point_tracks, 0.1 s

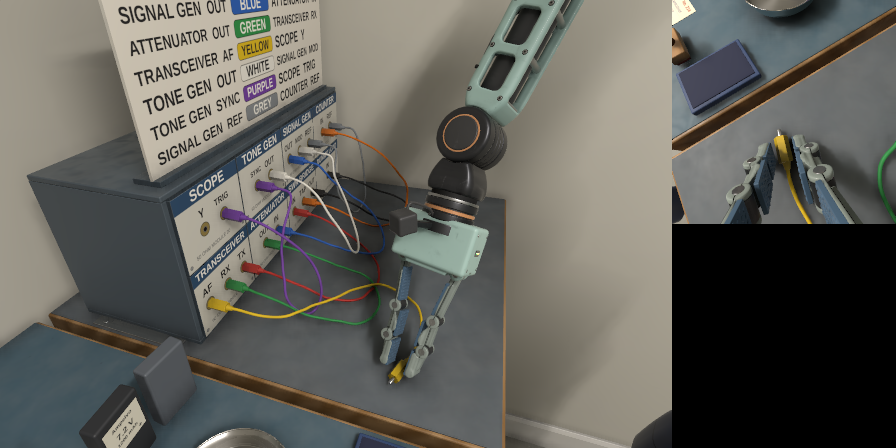R 87 166 516, -28 95 11, -79 -29 53, 22. Camera 440, -3 -86 -51
0: (430.8, 264.2, 0.502)
1: (417.3, 359.8, 0.504)
2: (388.2, 344.4, 0.527)

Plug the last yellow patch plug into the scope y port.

0: (431.2, 270.0, 0.506)
1: (409.6, 360.2, 0.515)
2: (396.0, 352.9, 0.526)
